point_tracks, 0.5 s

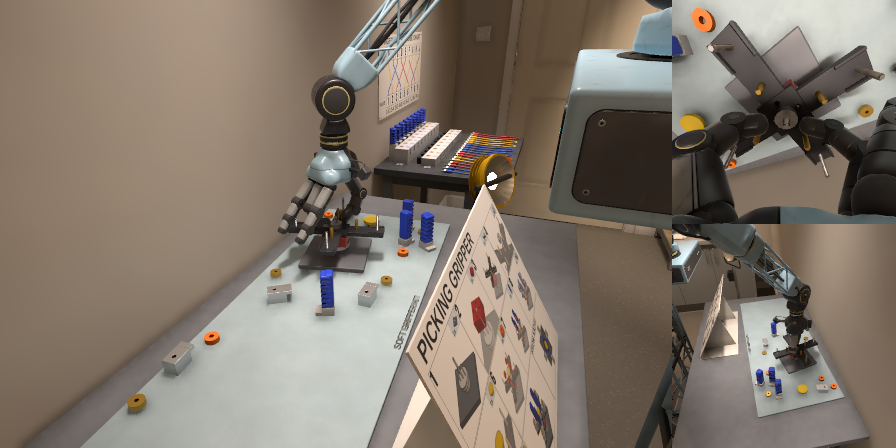R 1 -6 962, 3 90 43, -77 29 -57, 36, tips 0 -30 158, 30 121 160, 0 28 160, -30 124 157. Camera 505, -4 -90 -43
0: (333.8, 170.8, 0.911)
1: (344.3, 217.1, 0.978)
2: (325.9, 224.0, 0.946)
3: (0.000, -0.030, 0.158)
4: (0.030, 0.121, 0.160)
5: (0.000, 0.028, 0.160)
6: (-0.030, 0.124, 0.157)

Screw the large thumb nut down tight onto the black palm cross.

0: (333.5, 171.3, 0.911)
1: (340.4, 217.9, 0.977)
2: (329.7, 224.2, 0.947)
3: (0.000, -0.024, 0.158)
4: (0.030, 0.124, 0.157)
5: (0.000, 0.020, 0.160)
